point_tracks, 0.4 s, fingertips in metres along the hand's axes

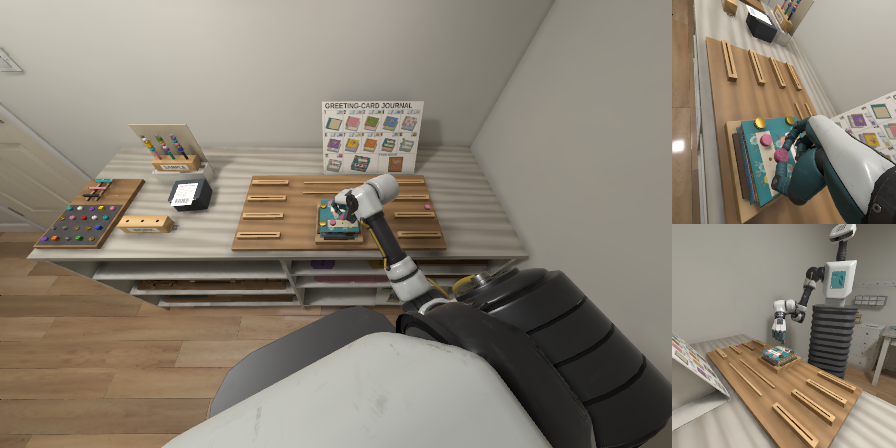R 30 -23 767, 0 58 82, -72 -56 40, 8, tips 18 31 107, 20 62 109, 7 45 63, -10 43 56, -22 42 51. Base. Head -25 55. Camera 733, 0 -57 -82
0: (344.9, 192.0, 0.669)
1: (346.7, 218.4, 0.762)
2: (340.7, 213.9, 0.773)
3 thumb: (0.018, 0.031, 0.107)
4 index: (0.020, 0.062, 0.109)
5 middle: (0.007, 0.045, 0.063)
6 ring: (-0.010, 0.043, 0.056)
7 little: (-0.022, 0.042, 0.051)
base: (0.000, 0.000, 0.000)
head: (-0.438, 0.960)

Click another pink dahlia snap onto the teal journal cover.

0: (342.9, 197.7, 0.687)
1: (344.0, 222.0, 0.781)
2: (339.8, 218.8, 0.789)
3 thumb: (0.019, 0.041, 0.102)
4 index: (0.021, 0.049, 0.101)
7 little: (-0.021, 0.042, 0.052)
